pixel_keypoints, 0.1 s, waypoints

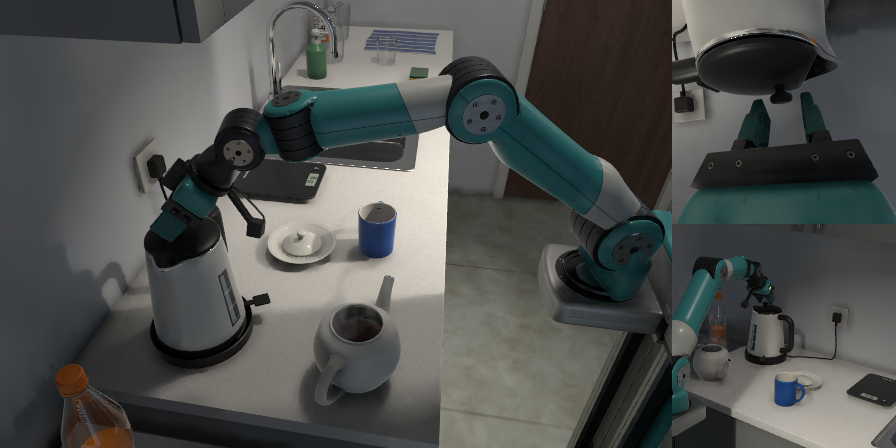R -252 -7 798, -67 57 47, -6 59 -81, 40. Camera 720, -1 -81 -59

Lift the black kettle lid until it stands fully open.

R379426506341481506328516506
